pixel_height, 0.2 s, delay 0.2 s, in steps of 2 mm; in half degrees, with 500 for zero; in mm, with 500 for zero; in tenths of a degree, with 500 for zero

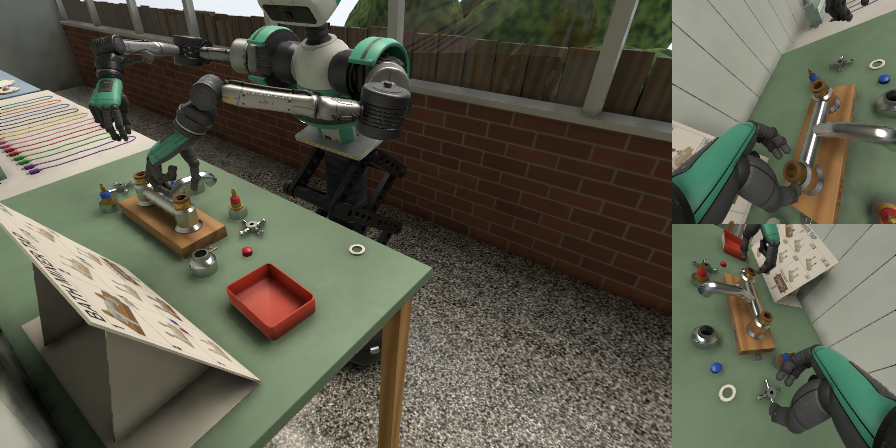R -580 383 1022, 0 100 0, 6 0 -100, 31, tips 15 24 124, 24 70 125, 6 70 125, -10 40 66, -22 40 59. L -346 400 745, 0 100 1, 100 0 7, 42, tips 15 -18 124, 24 -75 125, 6 -76 126, -10 -41 66, -22 -39 59. Base. Camera 1380, -2 56 83, 100 4 0

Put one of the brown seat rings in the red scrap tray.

R131125501501500499501t500500500i500500500m500499500r500500499l501499501 L179195479499500501500t500500500i500501500m500500500r500500500l501500499 B500500500
